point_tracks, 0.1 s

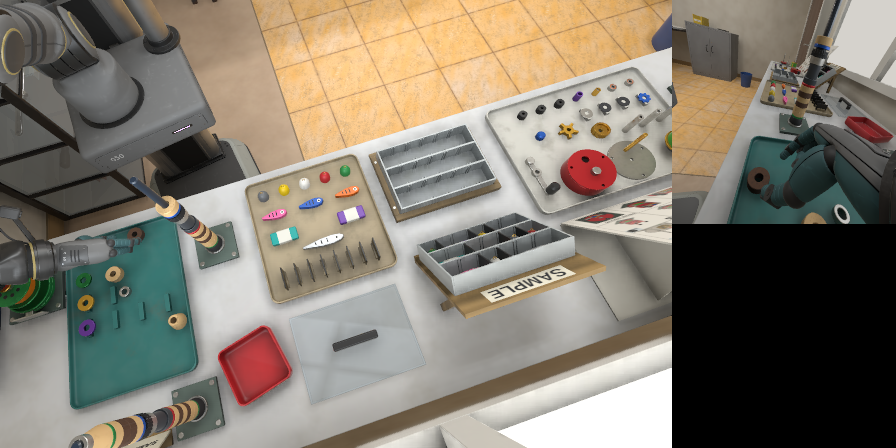R -409 31 670, 10 -16 98, 99 7 -9, 25, tips 12 13 104, 12 65 105, 5 37 62. Base. Camera 1419, -6 -35 -93
0: (69.7, 254.0, 0.552)
1: (111.8, 238.0, 0.672)
2: (133.7, 239.7, 0.668)
3: (0.012, 0.013, 0.104)
4: (0.012, 0.065, 0.105)
5: (0.005, 0.037, 0.062)
base: (0.000, 0.000, 0.000)

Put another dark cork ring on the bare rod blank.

0: (70.2, 254.1, 0.555)
1: (111.3, 238.3, 0.675)
2: (133.5, 239.7, 0.671)
4: (0.012, 0.066, 0.106)
